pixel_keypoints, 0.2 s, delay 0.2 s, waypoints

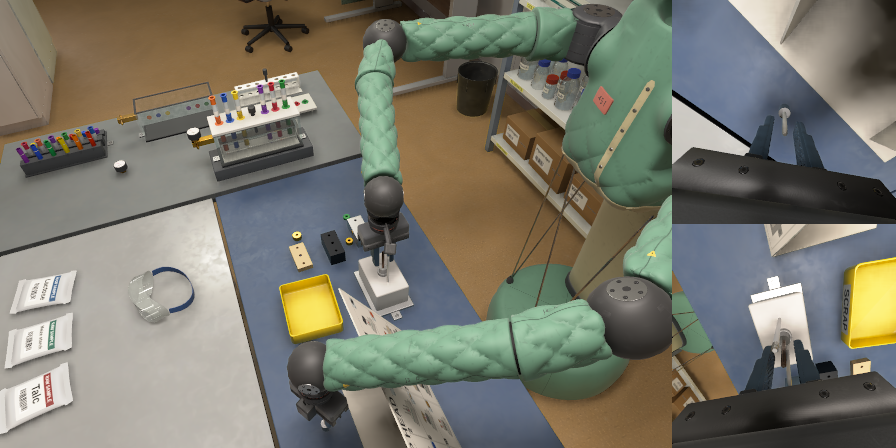R 115 84 1192, 6 68 73, -94 28 -18, 28. L -27 392 1000, 7 68 73, 76 44 -48, 28. Camera 1863, -6 -68 -73

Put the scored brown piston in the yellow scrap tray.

R546500500550547498542551502 L480745499494792501478773498
